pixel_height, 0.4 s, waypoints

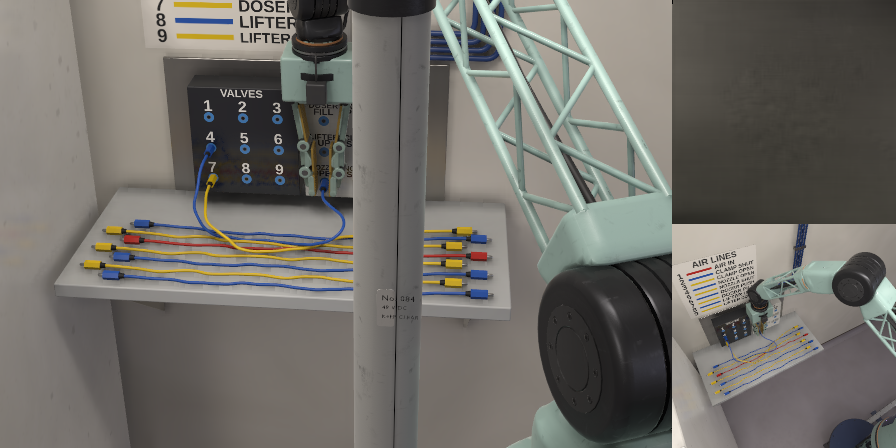R -31 781 1607, 1 100 5, 99 0 -11, 22. Camera 856, -1 48 88, 100 1 0

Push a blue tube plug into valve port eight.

R310136171500493500500
